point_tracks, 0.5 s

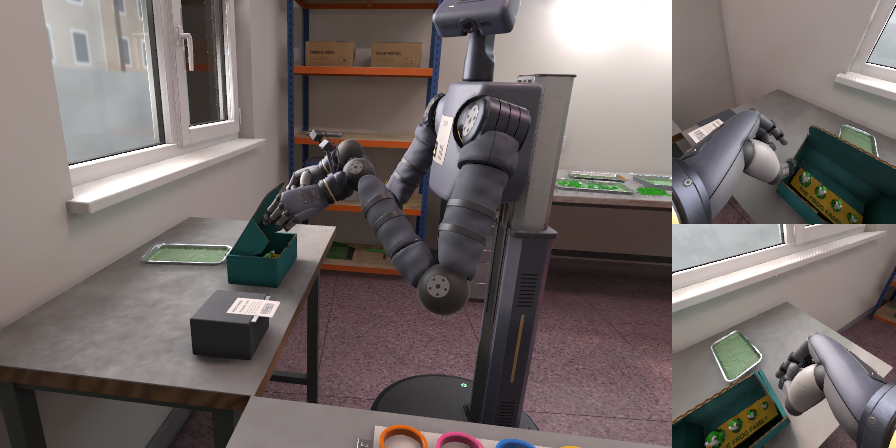R -139 -68 1220, -58 80 -14, -52 -23 83, 0, tips 21 44 80, 17 48 125, 6 43 74, -10 40 66, -23 39 59. L -142 -9 1003, -59 53 61, 68 -8 73, 13, tips 15 -27 124, 15 -67 125, 7 -43 74, -10 -40 66, -21 -39 59. Base. Camera 467, 2 -95 -30
0: (310.8, 165.6, 1.237)
1: (287.1, 199.5, 1.212)
2: (284.1, 198.2, 1.228)
3: (0.021, 0.044, 0.080)
4: (0.017, 0.048, 0.125)
5: (0.006, 0.043, 0.074)
6: (-0.010, 0.040, 0.066)
7: (-0.023, 0.039, 0.059)
10: (301.8, 189.0, 0.929)
11: (279.3, 218.5, 1.015)
12: (268.0, 219.6, 0.991)
13: (0.015, -0.027, 0.124)
14: (0.015, -0.067, 0.125)
15: (0.007, -0.043, 0.074)
16: (-0.010, -0.040, 0.066)
17: (-0.021, -0.039, 0.059)
base: (0.000, 0.000, 0.000)

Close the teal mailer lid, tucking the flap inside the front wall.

0: (278.6, 167.4, 1.307)
1: (263.5, 201.7, 1.263)
2: (259.1, 201.2, 1.276)
4: (0.018, 0.048, 0.125)
10: (315.0, 187.2, 0.976)
11: (286.3, 216.2, 1.049)
12: (275.4, 212.2, 1.026)
17: (-0.021, -0.040, 0.059)
